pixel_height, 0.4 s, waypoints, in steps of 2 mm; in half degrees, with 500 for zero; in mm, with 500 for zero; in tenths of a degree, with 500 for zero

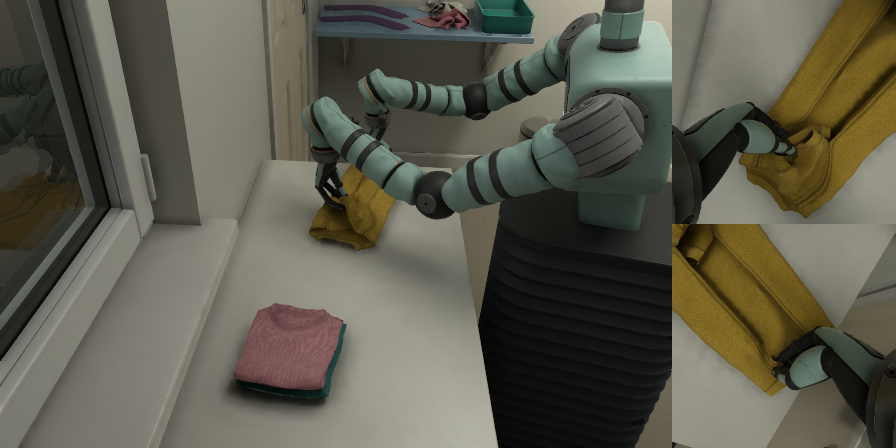R 144 714 1253, 66 72 -20, -69 69 22, 0, tips 13 36 102, 17 48 105, 3 47 104. L 27 701 1075, 61 73 -31, 66 -68 -33, 0, tips 12 -35 106, 18 -43 106, 2 -41 106. Base. Camera 1542, 1 58 82, 100 -1 0

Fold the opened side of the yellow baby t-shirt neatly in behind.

R389167413499500502500t501512495i499490496m501497499 L341203418500500498501t504476490i497517492m503507496 B500500500
